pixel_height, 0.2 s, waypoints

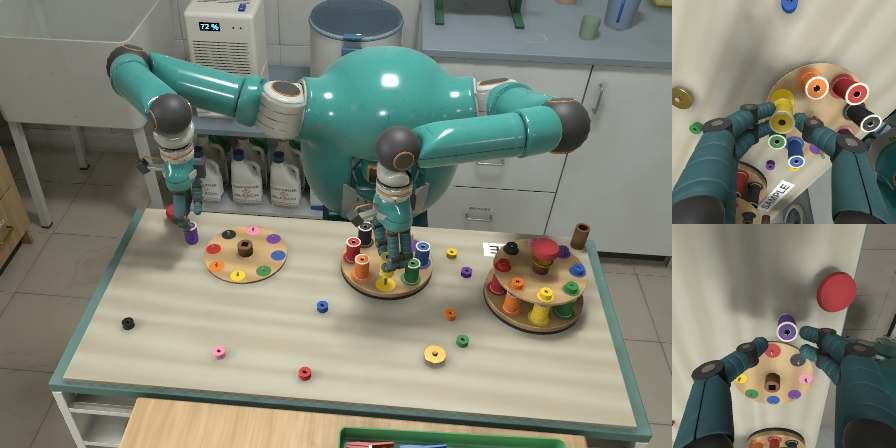R -282 840 990, 0 100 1, 5 -1 100, 34, tips 0 -26 145, 12 25 146, -12 25 146. L 100 823 861, -1 100 0, -39 0 92, 18, tips 0 18 145, 12 -17 146, -12 -17 146. Base. Camera 920, 1 65 76, 100 -1 0

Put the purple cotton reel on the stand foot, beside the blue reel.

R189218075500500500499t500500500i500500500m500499500 L386256098500500500485t500491497i500508497m500507498 B500500500
